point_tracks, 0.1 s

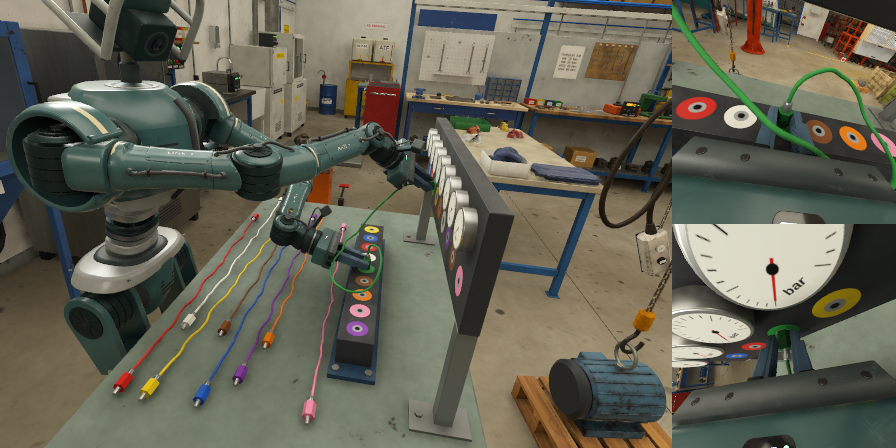R 230 -105 975, 75 42 50, -14 85 -50, 19. L 68 92 934, 93 37 1, -15 40 -90, 19. Base. Camera 562, 7 -90 -42
0: (393.7, 157.6, 0.914)
1: (426.0, 175.6, 0.985)
2: (425.6, 187.8, 0.965)
10: (316.9, 242.7, 0.933)
11: (362.1, 265.1, 0.916)
12: (363.5, 257.2, 0.951)
base: (0.000, 0.000, 0.000)

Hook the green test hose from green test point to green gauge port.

0: (393.3, 157.2, 0.913)
1: (425.5, 173.6, 0.987)
2: (425.0, 189.9, 0.961)
10: (317.3, 241.9, 0.933)
11: (362.3, 265.6, 0.910)
12: (364.1, 255.2, 0.957)
